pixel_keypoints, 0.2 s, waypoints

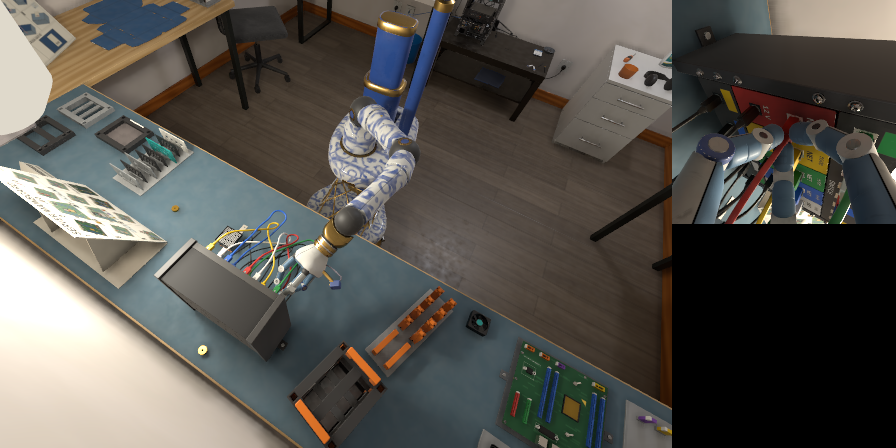R -139 174 800, -69 72 8, -57 -48 -67, 6, tips 0 -9 146, 11 7 146, -9 5 147. Base. Camera 953, 7 -52 -85

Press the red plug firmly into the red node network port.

R478549501451601505441594497t500519488i476486482m525486481 B499500501
